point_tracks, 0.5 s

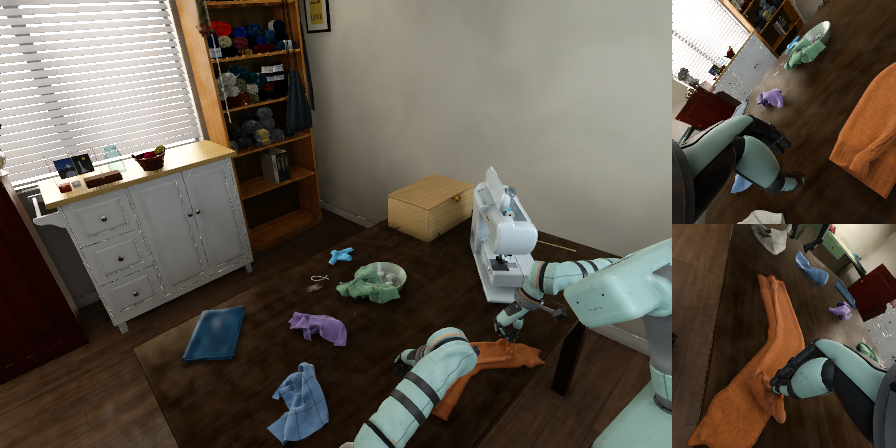R 469 310 997, 26 86 45, -96 21 15, 0, tips 11 36 105, 18 38 104, 2 41 106. L 178 358 847, 7 88 47, 61 33 -72, 35, tips 13 -16 104, 18 -63 106, 3 -63 105. Base. Camera 845, -8 -88 -47
0: (506.7, 304.1, 0.944)
1: (512.9, 337.2, 0.996)
2: (505.2, 338.5, 0.999)
3: (0.011, 0.036, 0.105)
4: (0.018, 0.038, 0.104)
5: (0.002, 0.041, 0.106)
10: (414.1, 341.1, 0.791)
11: (422.1, 387.3, 0.827)
12: (403.8, 372.0, 0.867)
13: (0.013, -0.016, 0.104)
14: (0.018, -0.063, 0.106)
15: (0.003, -0.063, 0.105)
base: (0.000, 0.000, 0.000)

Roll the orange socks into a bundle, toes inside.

0: (487.7, 305.6, 0.944)
1: (500.1, 337.3, 0.993)
2: (492.5, 339.1, 0.997)
3: (0.015, 0.052, 0.098)
4: (0.016, 0.031, 0.101)
5: (0.004, 0.034, 0.103)
10: (414.1, 341.2, 0.791)
11: (422.1, 387.4, 0.827)
12: (403.8, 372.1, 0.867)
14: (0.018, -0.064, 0.105)
15: (0.003, -0.064, 0.105)
